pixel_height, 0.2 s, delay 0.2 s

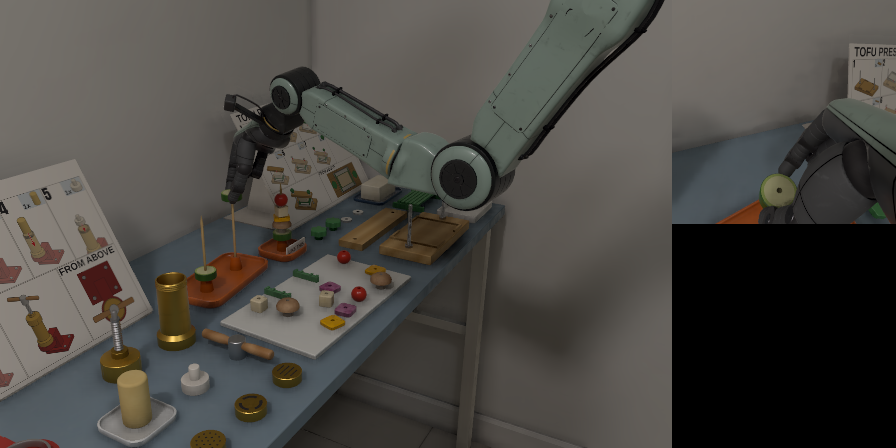R -200 399 1205, -36 93 -10, -26 0 97, 22, tips 20 27 149, 20 83 150, 8 53 82, -13 50 72. Camera 577, 0 36 93, 100 0 0

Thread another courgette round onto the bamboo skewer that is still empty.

R232194165500500500485t500505499i500495499m500500500r500500500
